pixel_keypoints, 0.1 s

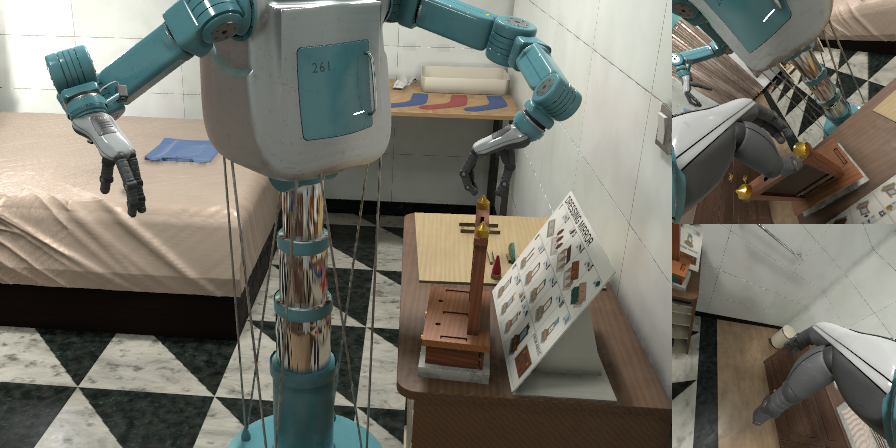R -354 -45 1263, -1 92 38, 65 30 -70, 96, tips 15 -12 123, 21 106 124, 4 106 125. L 300 -71 1523, -5 92 38, 99 10 -12, 33, tips 15 -23 124, 24 -71 125, 6 -71 125. Base. Camera 832, 1 -93 -38

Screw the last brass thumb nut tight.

R278353500t500500500i500500500 L656361502663449505635448499t500500500i500500500m500500500 B500500500
